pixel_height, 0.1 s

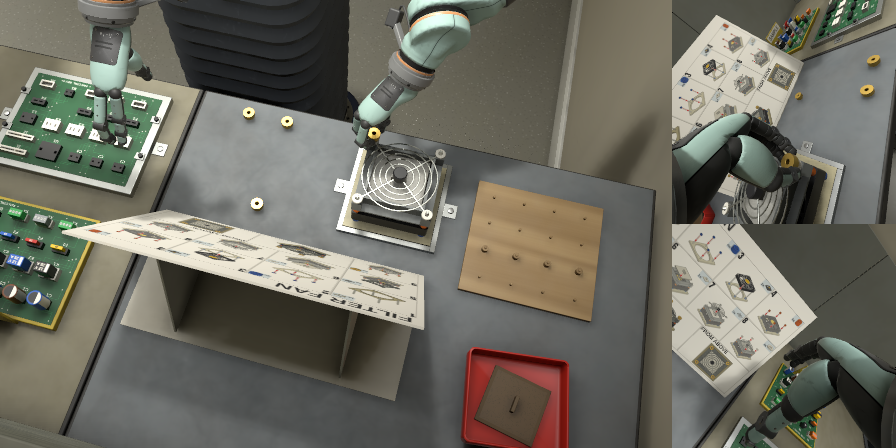R -262 689 459, 0 100 0, -26 0 -97, 81, tips 13 -10 103, 18 89 104, 3 90 105. L 55 837 509, 1 100 0, 73 -1 68, 12, tips 11 -26 104, 19 -51 105, 4 -52 105. Base. Camera 933, 0 92 39, 100 0 0

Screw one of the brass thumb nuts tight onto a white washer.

R131105244500500500500 L374132097500544501488t502488496i499508497m500506498 B500500500
